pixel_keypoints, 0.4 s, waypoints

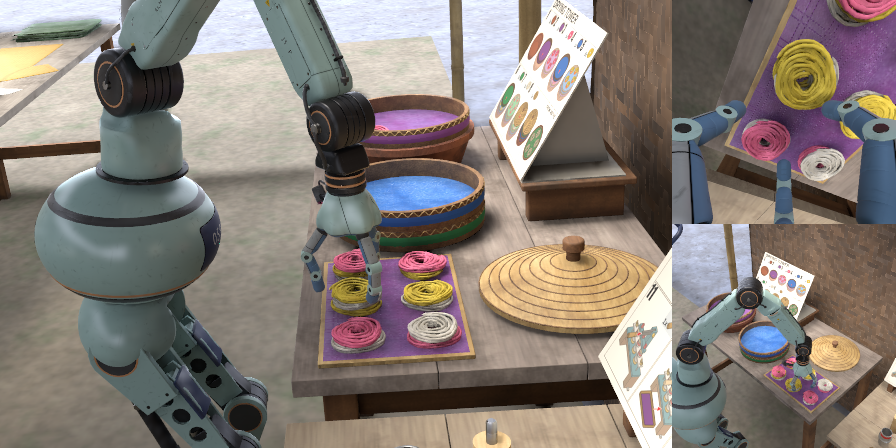R 27 86 1387, 8 92 39, 100 -7 -5, 88, tips 0 -52 147, 45 26 147, -45 26 147. Base. Camera 690, -8 -92 -38

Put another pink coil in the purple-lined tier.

R511510460479626462555619461t500500500i500500500m500500500
